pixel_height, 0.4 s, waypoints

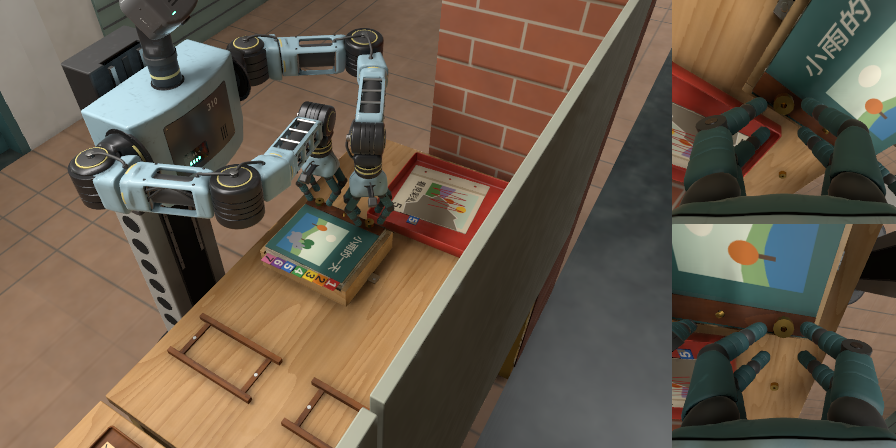R -76 952 1036, -1 100 0, -92 0 39, 34, tips 18 -25 131, 19 25 131, -19 24 131, -19 -24 131. L 33 952 960, 0 100 0, -100 0 -6, 35, tips 19 26 132, 19 -25 131, -19 -24 131, -19 24 131. Base. Camera 1048, -3 71 70, 100 5 0

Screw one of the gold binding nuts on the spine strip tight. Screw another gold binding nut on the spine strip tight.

R314194096500381500501t500500500i500501500m500501500r500499500 L361217097501381501499t500500500i500500499m500499500r500501500 B500500500
